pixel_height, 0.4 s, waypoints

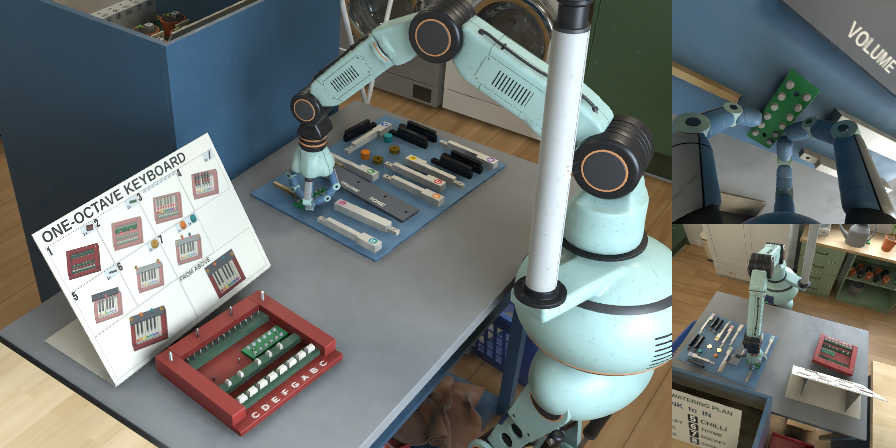R -38 1121 1626, 0 100 0, 75 0 -66, 23, tips 0 -35 134, 5 8 132, -12 7 130. Base. Camera 1140, 1 59 81, 100 -1 0

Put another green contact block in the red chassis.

R312194042500500500485t500508497i499493498m501498499 B500500500
